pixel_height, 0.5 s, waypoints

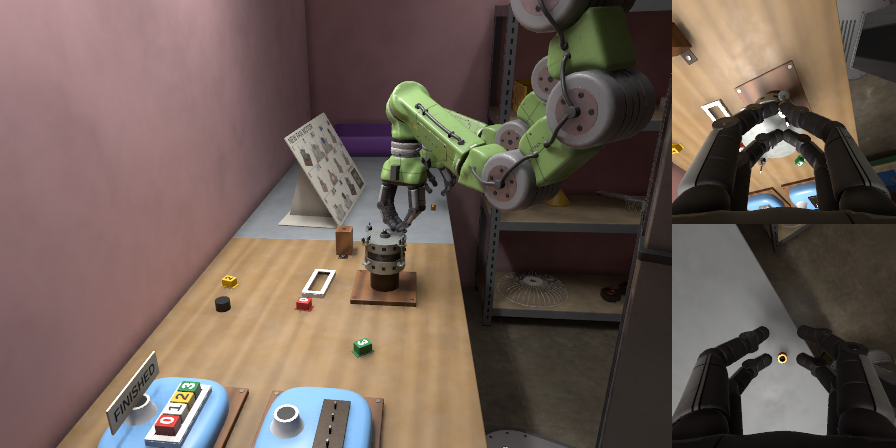R 305 495 1515, 22 94 27, 79 0 -62, 30, tips 18 -23 146, 18 23 146, -18 23 146, -18 -23 146. L 127 415 1025, -6 99 -9, 83 0 -56, 0, tips 19 3 146, 18 -13 147, -18 -7 146, -18 5 146. Base. Camera 563, -1 37 93, 100 4 0

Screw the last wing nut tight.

R438186068500500500501t500500500i500500500m500501500r500500500 L398222148500620500500t499491495i500518492m500514493r500486493 B500500500
